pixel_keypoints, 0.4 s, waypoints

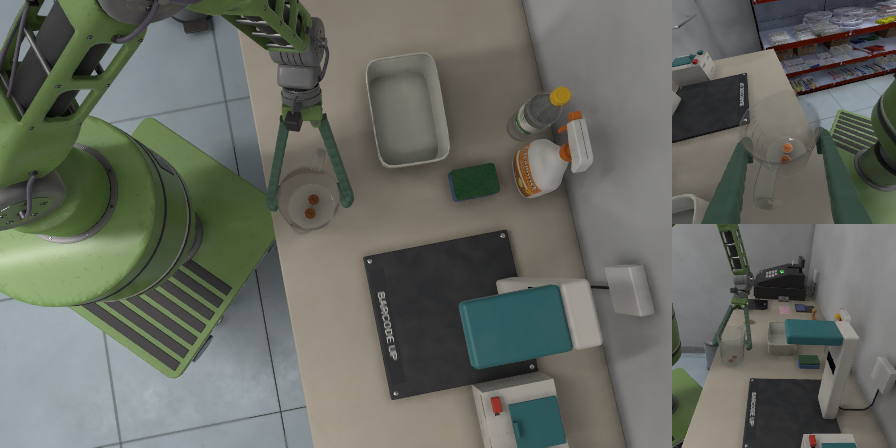R -52 -49 1050, 3 77 64, -100 5 0, 122. Camera 1123, 0 -9 -100

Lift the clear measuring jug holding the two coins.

R467375449507454453437459453
